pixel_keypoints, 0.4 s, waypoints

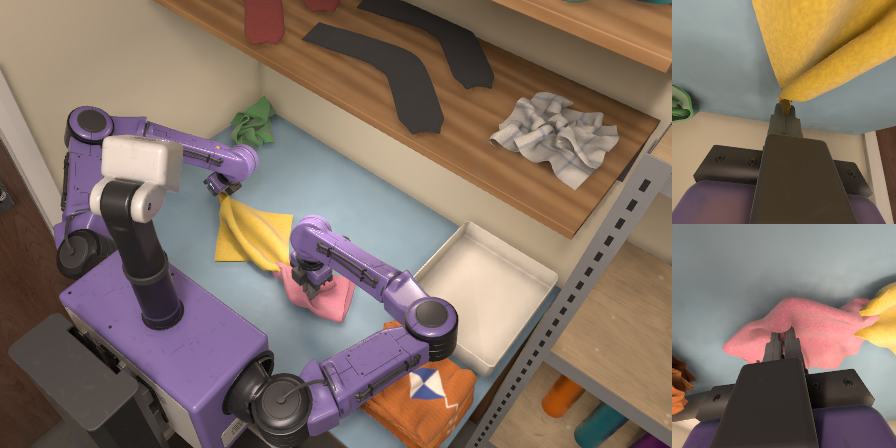R -60 160 1372, -4 64 76, -67 -59 46, 8. L -331 -98 1556, -47 24 85, -64 57 -51, 3. Base. Camera 1189, 4 -64 -76

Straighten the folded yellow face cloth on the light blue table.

R473556502476604503470596500 L392425501376447502380443499 B500500500
